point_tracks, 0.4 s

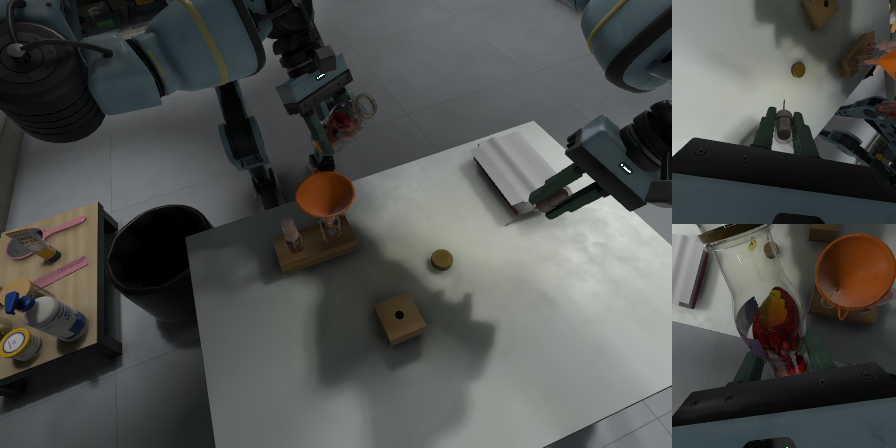R 6 -148 611, 41 76 51, -71 61 -35, 51. L 304 -30 513, -43 46 77, -76 -65 -4, 23. Base. Camera 565, -8 -57 -82
0: (307.4, 68.5, 0.550)
1: (352.7, 126.3, 0.624)
2: (323.7, 148.0, 0.599)
10: (636.4, 150.3, 0.420)
11: (534.8, 192.4, 0.512)
12: (556.7, 211.6, 0.513)
base: (0.000, 0.000, 0.000)

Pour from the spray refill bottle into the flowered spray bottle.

0: (345.8, 102.5, 0.585)
1: (399.4, 151.9, 0.618)
2: (372.7, 173.8, 0.594)
10: (636.4, 150.3, 0.420)
11: (537.4, 194.6, 0.512)
12: (554.2, 209.4, 0.513)
